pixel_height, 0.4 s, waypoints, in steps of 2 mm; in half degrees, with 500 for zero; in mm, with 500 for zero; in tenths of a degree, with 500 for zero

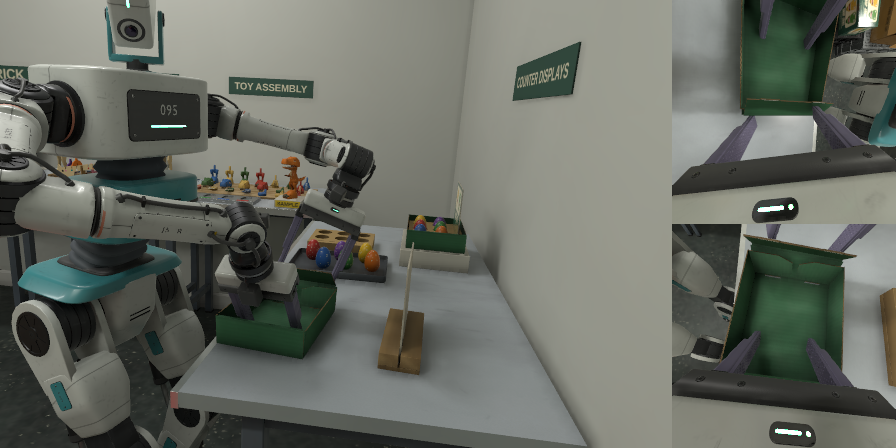R -98 402 812, 13 86 50, 97 0 -25, 86. L -45 340 957, -35 94 -1, -94 -35 -1, 105. Base. Camera 1200, 1 24 97, 100 -5 0

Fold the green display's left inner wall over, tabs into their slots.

R269332392498499501501 L304273427503490487500
